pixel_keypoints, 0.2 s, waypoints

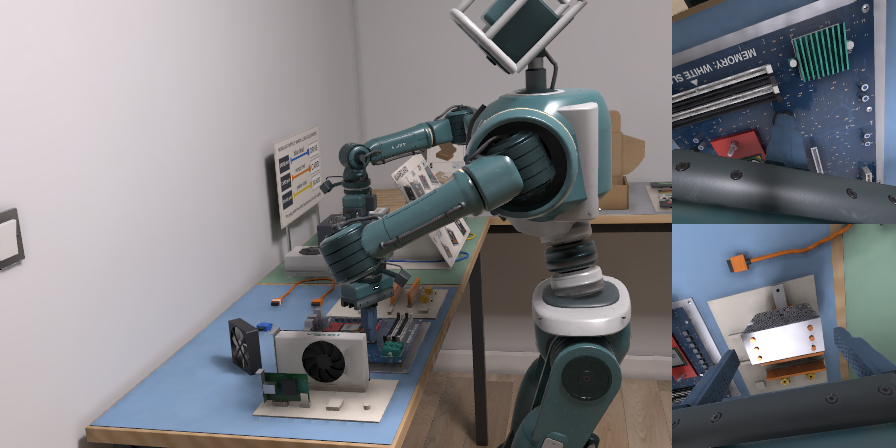R 59 41 2018, 7 97 22, 27 -23 93, 110. L 71 229 1712, 7 97 23, -72 21 -67, 0. Base. Camera 638, -8 -97 -22

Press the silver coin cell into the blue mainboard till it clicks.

R521464502517546502530525502 L530576498530660499536657498 B500500500
